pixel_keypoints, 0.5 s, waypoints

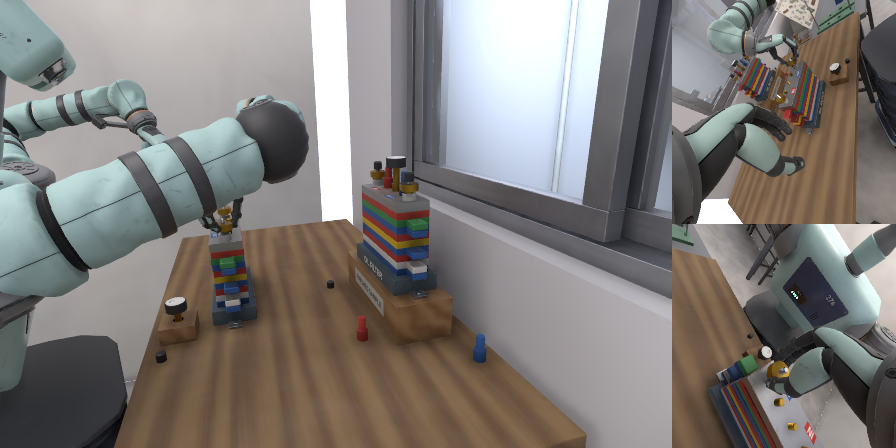R -200 0 721, 5 96 29, -81 21 -55, 20, tips 12 21 104, 19 53 105, 5 56 105. L -404 -114 939, 5 96 28, -88 -9 46, 34, tips 13 -16 104, 20 -62 105, 5 -63 105. Base. Camera 1180, -5 -96 -28

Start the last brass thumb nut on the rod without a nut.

R376398501391500477380498524t501519494i500493498m500490496 L317346500317425501335426498t500500500i500500500m500500500 B500500500
